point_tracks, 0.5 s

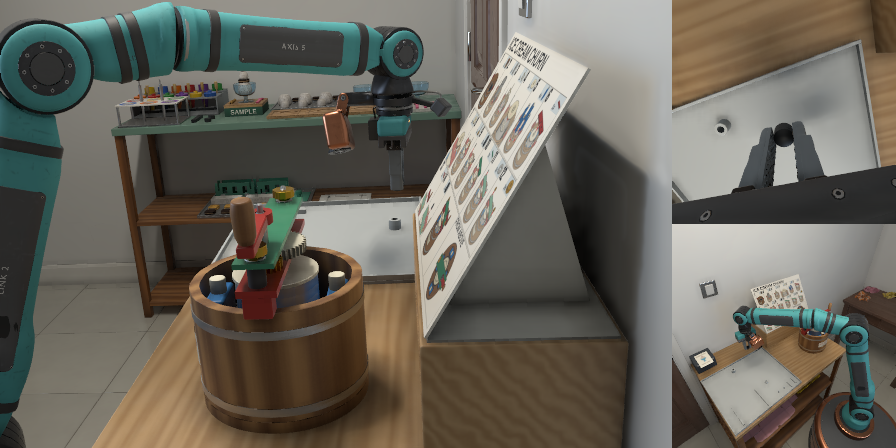R 109 -76 1291, 7 94 32, -18 33 -93, 19. Camera 1284, -7 -95 -32
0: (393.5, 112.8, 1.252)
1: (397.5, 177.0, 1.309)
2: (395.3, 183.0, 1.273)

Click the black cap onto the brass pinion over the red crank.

0: (363.2, 100.7, 1.096)
1: (369.2, 175.9, 1.143)
2: (365.7, 179.4, 1.126)
